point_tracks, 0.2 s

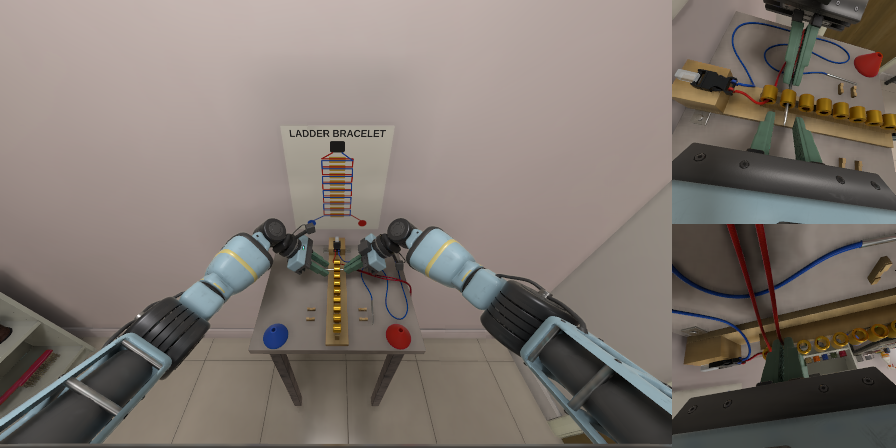R 40 140 712, -71 54 45, 0 64 -77, 3. L -36 140 712, 71 54 45, 0 64 -77, 26. Base. Head 0 40. Camera 620, 0 -77 -64
0: (377.7, 248.5, 0.658)
1: (347.5, 264.2, 0.721)
2: (347.9, 270.1, 0.703)
10: (293.7, 248.5, 0.658)
11: (323.2, 273.0, 0.695)
12: (323.8, 261.5, 0.730)
base: (0.000, 0.000, 0.000)
head: (0.000, 0.699)

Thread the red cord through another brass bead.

0: (376.6, 248.3, 0.658)
1: (346.5, 264.5, 0.719)
2: (346.8, 269.5, 0.703)
